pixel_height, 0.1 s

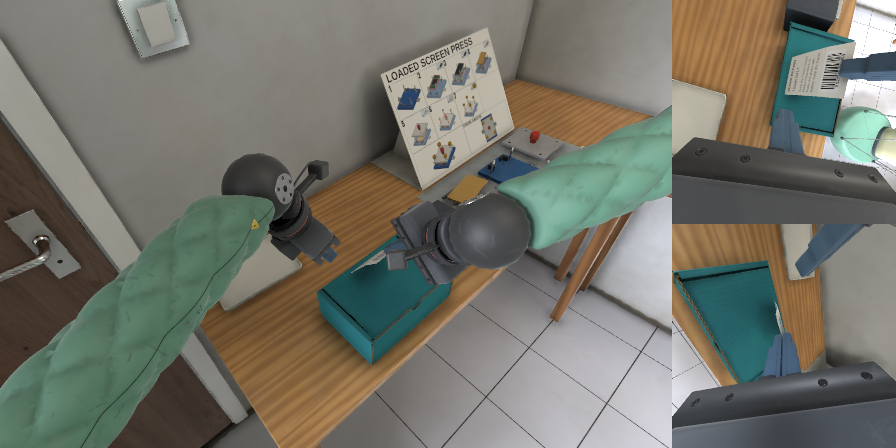R 56 463 422, -46 71 54, -46 -71 54, 0. L -54 464 426, 32 91 27, 64 0 -77, 0. Base. Camera 639, -6 68 73, 100 9 0

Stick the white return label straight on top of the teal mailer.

R394256162500500500502 L327252174500500500501 B500500500
